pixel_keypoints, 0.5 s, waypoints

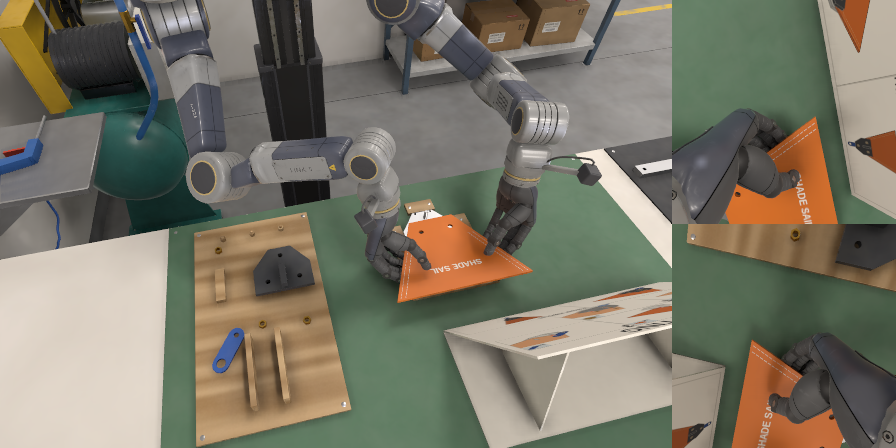R 141 83 760, 77 58 26, -59 51 63, 30, tips 15 24 124, 21 69 125, 4 69 125, -12 70 122, -28 72 109. L 291 50 775, -53 84 13, -61 -27 -74, 30, tips 15 -24 125, 21 -70 126, 4 -69 125, -12 -70 122, -27 -72 109. Base. Camera 699, -3 -62 -78

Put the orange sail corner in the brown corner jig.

R527513506588559505567578509t500501500i500500500m500500500l501499500 L695461504652539509661546504t500500500i500501500m500500500r500500500l500500500 B500500500
